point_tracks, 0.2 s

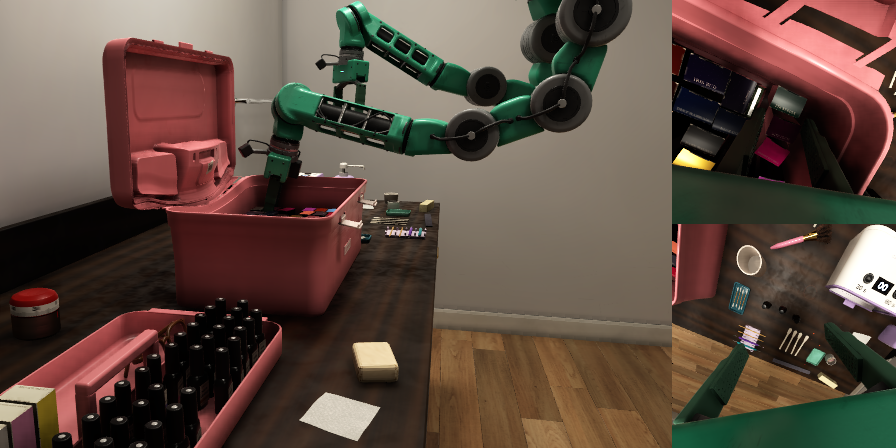R 30 -282 1554, -6 99 13, -47 -14 87, 104. L -150 -28 1331, -24 92 32, 6 -31 95, 47. Base. Camera 1086, 1 -98 -21
0: (349.5, 68.8, 1.538)
1: (358.5, 115.2, 1.500)
2: (335.3, 115.9, 1.608)
10: (280.0, 159.6, 1.293)
11: (270.9, 206.1, 1.362)
12: (265.9, 214.8, 1.299)
base: (0.000, 0.000, 0.000)

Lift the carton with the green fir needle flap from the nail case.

0: (349.5, 68.8, 1.538)
1: (358.4, 115.2, 1.500)
2: (335.3, 115.9, 1.607)
10: (277.0, 160.0, 1.292)
11: (268.5, 206.7, 1.362)
12: (262.6, 215.1, 1.298)
